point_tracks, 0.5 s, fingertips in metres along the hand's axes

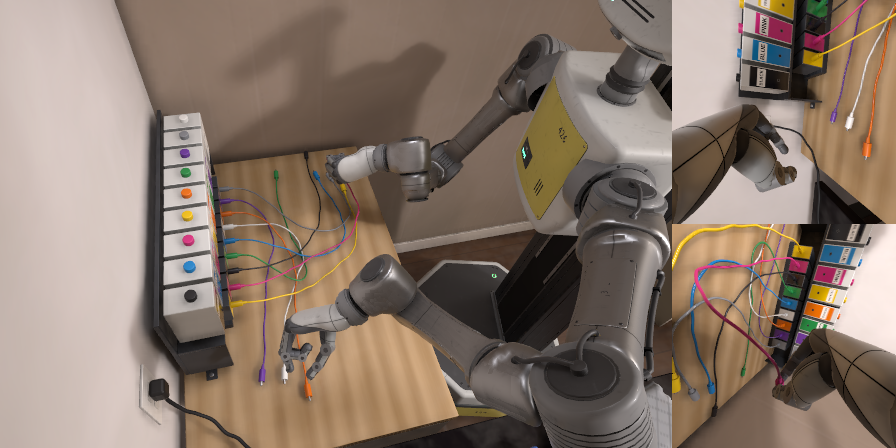R -7 -157 1122, -47 -34 81, -82 50 -27, 1, tips 16 38 134, 17 61 136, 7 49 68, -11 46 60. L -64 262 793, -23 95 20, 96 25 -14, 12, tips 15 -31 134, 16 -70 136, 6 -47 80, -11 -43 71. Base. Camera 966, 4 -61 -79
0: (356.0, 173.5, 1.024)
1: (335.6, 160.3, 1.124)
2: (328.8, 164.1, 1.119)
3 thumb: (0.016, 0.038, 0.134)
4 index: (0.017, 0.061, 0.136)
5 middle: (0.007, 0.049, 0.068)
6 ring: (-0.011, 0.046, 0.060)
10: (313.9, 306.6, 0.769)
11: (307.9, 369.5, 0.790)
12: (291.5, 364.3, 0.795)
13 thumb: (0.015, -0.031, 0.134)
14 index: (0.016, -0.070, 0.136)
15 middle: (0.006, -0.047, 0.080)
16 ring: (-0.011, -0.043, 0.071)
base: (0.000, 0.000, 0.000)

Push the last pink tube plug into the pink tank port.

0: (355.3, 191.3, 0.978)
1: (321.6, 181.1, 1.064)
2: (316.9, 187.1, 1.057)
3 thumb: (0.019, 0.066, 0.122)
4 index: (0.023, 0.032, 0.122)
5 middle: (0.007, 0.049, 0.067)
10: (314.0, 306.5, 0.769)
11: (307.9, 369.4, 0.791)
12: (291.6, 364.3, 0.795)
13 thumb: (0.016, -0.031, 0.134)
14 index: (0.016, -0.069, 0.136)
